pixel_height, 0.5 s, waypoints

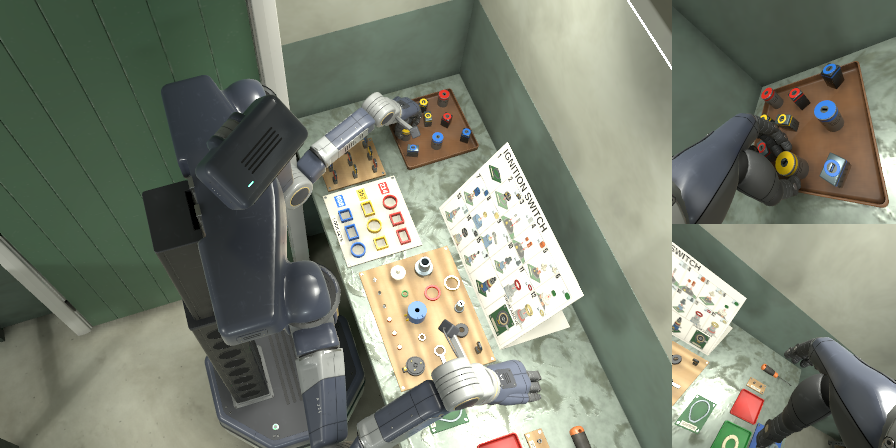R 272 1393 338, 0 100 0, 96 0 29, 96, tips 15 -12 123, 21 106 124, 4 106 125, -13 107 122, -28 104 102. L 161 1792 1167, 1 100 0, -66 0 -75, 35, tips 15 -22 124, 24 -71 125, 6 -71 125, -10 -40 66, -22 -39 60. Base. Camera 1838, -2 90 44, 100 2 0

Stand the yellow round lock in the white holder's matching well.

R496385445500500500500 L405128044500500500478t500498500i500503500m500506500r500500500l500500500 B500500500
